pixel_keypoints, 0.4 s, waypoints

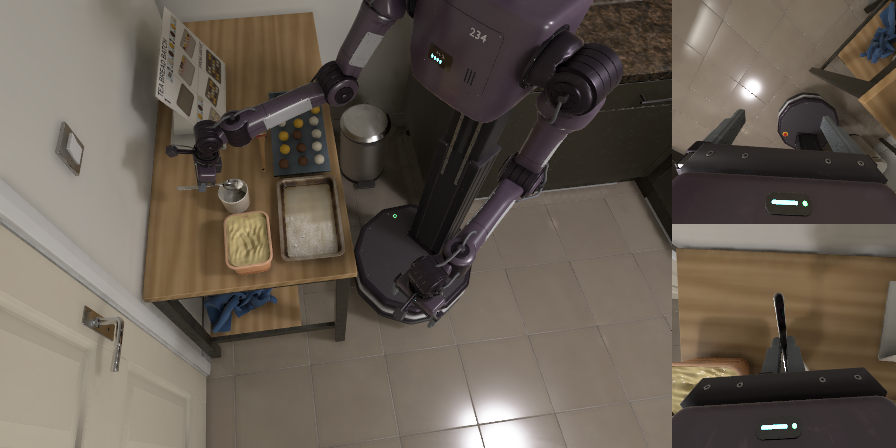R -393 -112 1297, -32 53 79, -27 -84 47, 9. L 198 210 1131, 0 49 87, -68 -64 36, 110. Base. Camera 2014, 1 -49 -87

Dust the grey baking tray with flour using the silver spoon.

R366398491364442494364435491 L584596500557595500595648500 B500500500
